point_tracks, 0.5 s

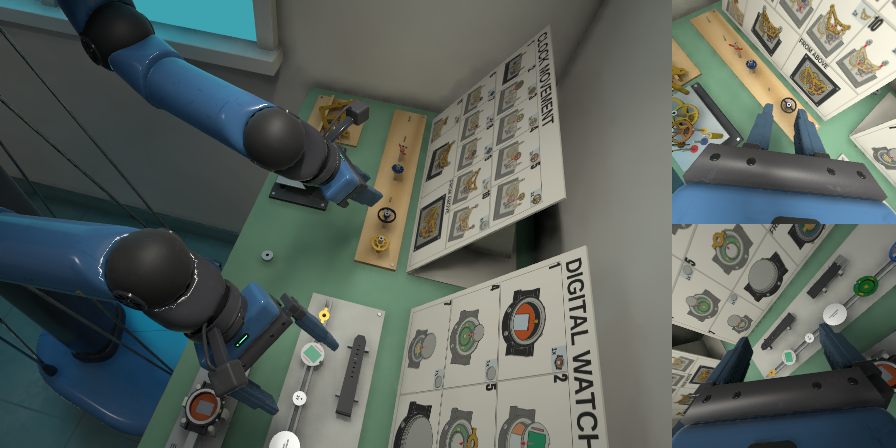R -48 179 528, 57 62 54, -69 72 -8, 94. L 50 -58 705, 56 21 80, 44 74 -50, 32. Base. Camera 1520, 5 -59 -81
0: (226.9, 320.8, 0.463)
1: (328.5, 334.8, 0.532)
2: (263.4, 403.8, 0.523)
10: (322.9, 164.9, 0.608)
11: (373.0, 199.2, 0.692)
12: (357.9, 177.0, 0.718)
base: (0.000, 0.000, 0.000)

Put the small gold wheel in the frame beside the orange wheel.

0: (227.1, 321.1, 0.463)
1: (328.7, 334.9, 0.532)
2: (263.6, 403.9, 0.523)
10: (344.4, 205.3, 0.617)
11: (392.1, 236.2, 0.698)
12: (377.0, 212.6, 0.725)
